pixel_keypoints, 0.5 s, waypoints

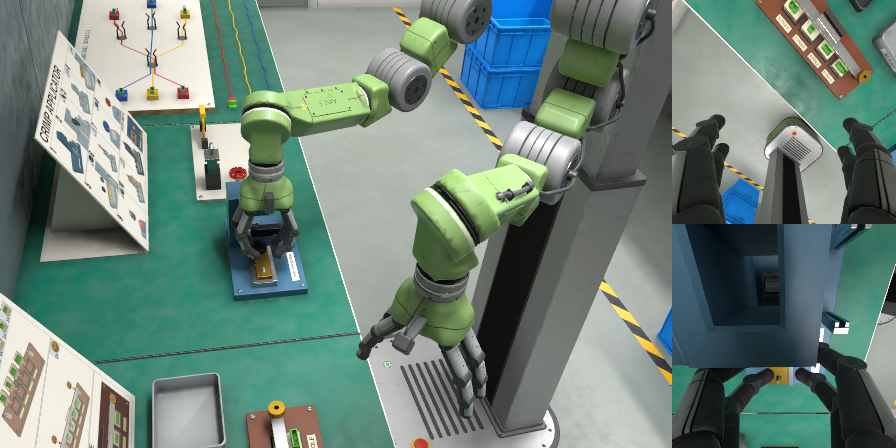R -127 40 1251, -6 83 55, 97 -7 21, 31, tips 18 -26 148, 18 20 147, -18 21 147, -18 -20 147. L 107 186 876, -7 78 63, -82 -40 41, 126, tips 18 74 147, 18 -74 147, -18 -74 147, -18 74 147. Base. Camera 1681, 7 -78 -62

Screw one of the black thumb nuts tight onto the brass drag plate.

R420455492409541494432536495t501507499i500500500m500500500r500501499 L597616501535675500634758500 B500500500
